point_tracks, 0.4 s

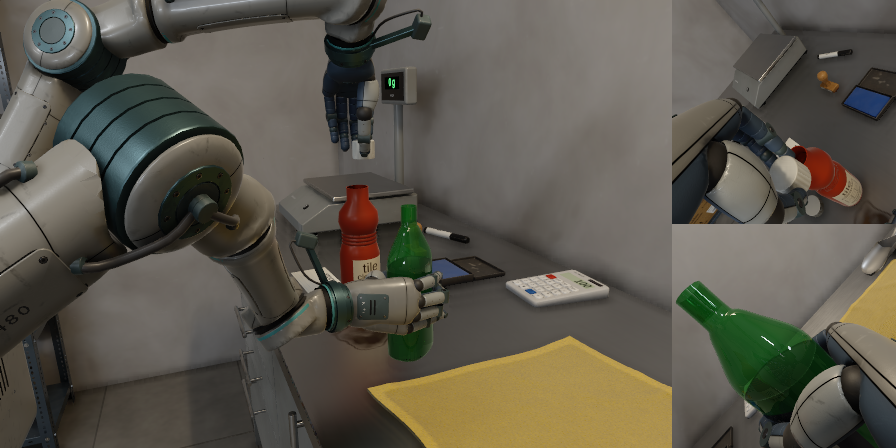R 117 78 737, 49 -14 86, 87 9 -48, 38, tips 16 24 121, 21 77 123, 4 76 121, -12 80 120, -28 93 103. L 41 -116 742, 5 96 26, -2 26 -97, 26, tips 15 -27 122, 21 -69 123, 4 -68 122, -12 -64 119, -27 -66 108. Camera 374, -5 -96 -26
0: (381.5, 298.7, 0.634)
1: (396.8, 273.9, 0.751)
2: (434.5, 279.4, 0.723)
3: (0.016, 0.024, 0.121)
4: (0.021, 0.077, 0.123)
5: (0.004, 0.076, 0.121)
6: (-0.012, 0.080, 0.120)
7: (-0.028, 0.093, 0.103)
10: (359.7, 57.8, 0.711)
11: (363.6, 145.6, 0.720)
12: (362.4, 142.2, 0.764)
13: (0.015, -0.027, 0.122)
14: (0.021, -0.069, 0.123)
15: (0.004, -0.068, 0.122)
16: (-0.012, -0.064, 0.119)
17: (-0.027, -0.066, 0.108)

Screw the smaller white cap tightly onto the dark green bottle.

0: (381.4, 298.5, 0.634)
1: (402.2, 274.7, 0.747)
2: (428.6, 278.5, 0.727)
3: (0.018, 0.049, 0.112)
4: (0.021, 0.059, 0.120)
5: (0.004, 0.070, 0.121)
6: (-0.012, 0.072, 0.119)
10: (360.5, 57.8, 0.709)
11: (364.2, 145.2, 0.726)
12: (363.3, 142.9, 0.755)
13: (0.016, -0.036, 0.120)
14: (0.021, -0.062, 0.122)
15: (0.004, -0.066, 0.122)
